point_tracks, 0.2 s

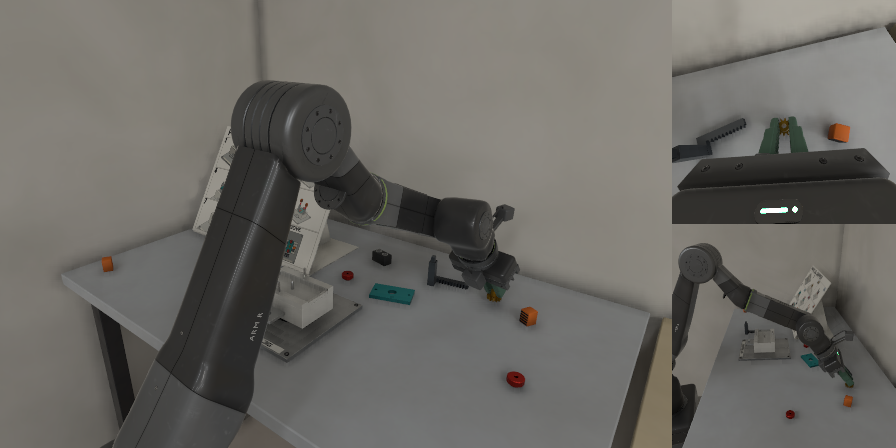R 310 126 899, 45 57 68, 67 28 -68, 13. Base. Camera 1284, 0 -93 -37
0: (479.0, 255.1, 0.817)
1: (486.2, 284.3, 0.910)
2: (501.5, 290.6, 0.888)
base: (0.000, 0.000, 0.000)

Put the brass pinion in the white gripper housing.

0: (464.7, 243.1, 0.802)
1: (474.8, 274.6, 0.893)
2: (484.3, 278.2, 0.880)
